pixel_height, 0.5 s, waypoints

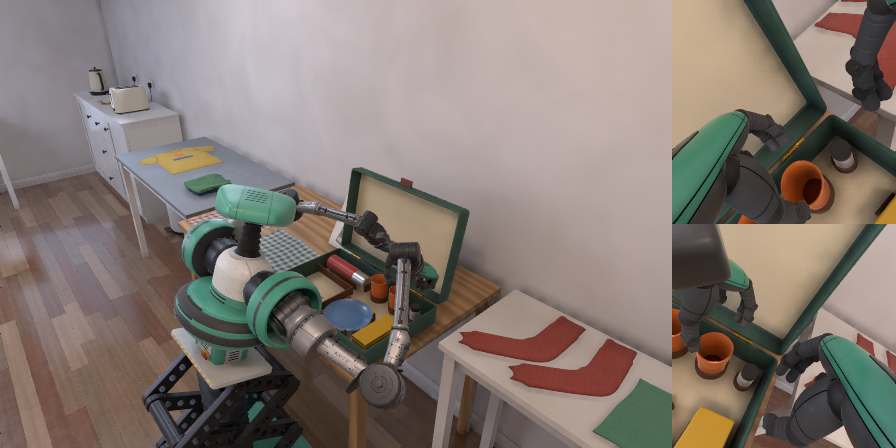R 218 789 1082, -12 99 12, 78 1 63, 44, tips 15 18 124, 24 76 125, 6 77 126, -10 40 66, -21 40 60. L 198 832 1207, 5 98 -17, -94 -1 -34, 69, tips 15 -5 125, 24 -88 126, 6 -89 126, -10 -41 61, -21 -40 55. Base. Camera 973, 0 47 88, 100 1 0

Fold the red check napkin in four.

R412289183501500501501t500500500i500500500m500499500r500499500l501499500 L400274151501501499501t500500500i500500500m500500500r500501505l500501504 B500500500
